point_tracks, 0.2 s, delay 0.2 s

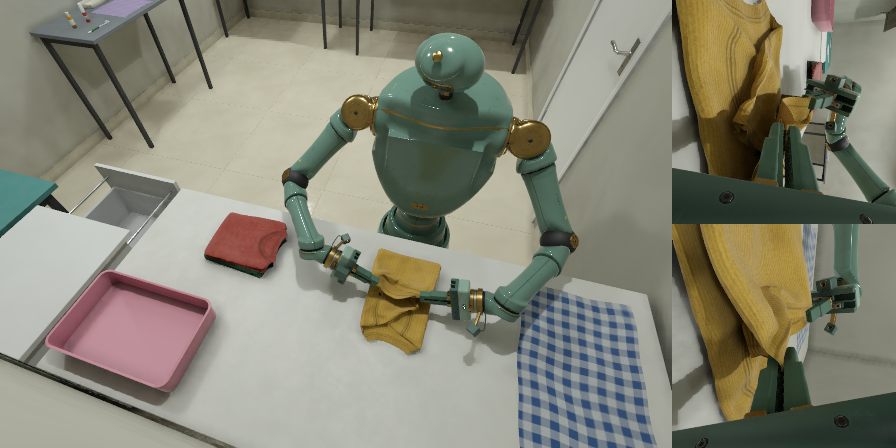R 111 166 1004, 88 48 -5, 33 -68 -65, 3. L 249 204 970, -90 0 43, -24 -83 -50, 4. Base. Camera 964, -3 -62 -78
0: (337.0, 260.2, 1.010)
1: (371.5, 282.5, 1.012)
2: (374.8, 277.9, 0.996)
10: (469.3, 299.8, 0.918)
11: (423.1, 292.6, 0.964)
12: (424.0, 298.9, 0.976)
base: (0.000, 0.000, 0.000)

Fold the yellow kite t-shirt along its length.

0: (332.7, 269.9, 0.989)
1: (367.9, 292.4, 0.992)
2: (370.8, 288.7, 0.979)
10: (468.2, 311.3, 0.899)
11: (421.2, 304.4, 0.947)
12: (422.2, 309.4, 0.957)
